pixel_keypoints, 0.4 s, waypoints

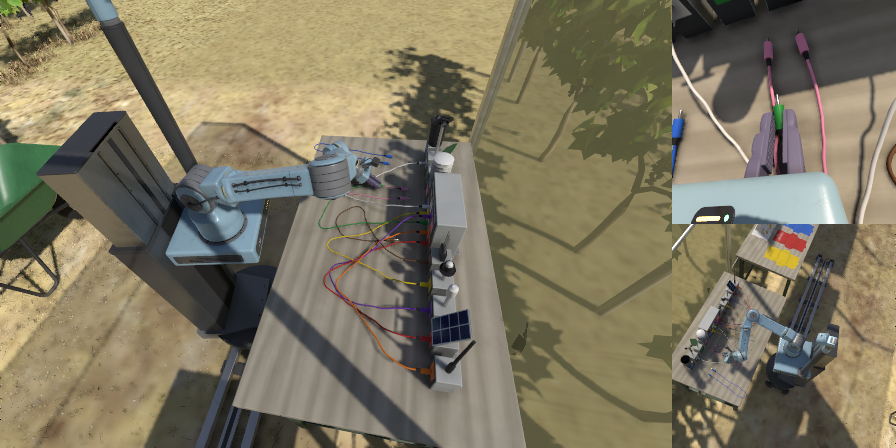R 155 -147 1118, 80 49 36, -19 77 -61, 10. Camera 812, -6 -63 -77

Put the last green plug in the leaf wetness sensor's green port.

R541401489565426488565431493
